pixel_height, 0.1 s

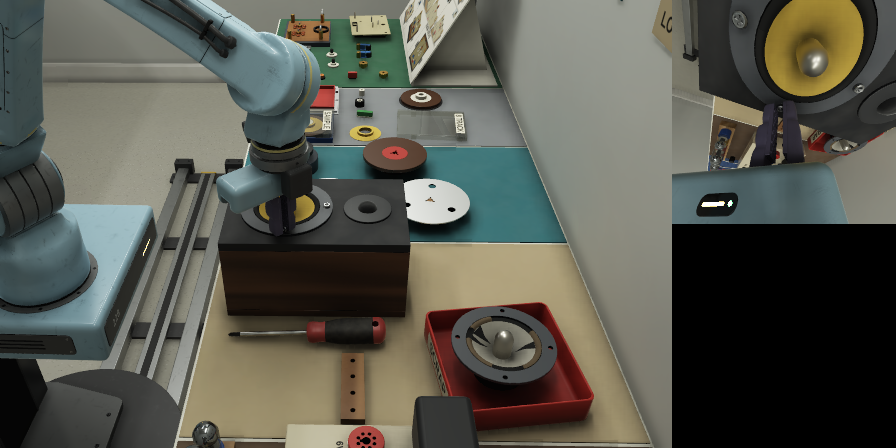R -67 497 675, 1 100 0, 78 -1 62, 7. Base. Camera 641, 0 60 80, 100 1 0

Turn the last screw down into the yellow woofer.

R284220144500552500497 B500500500
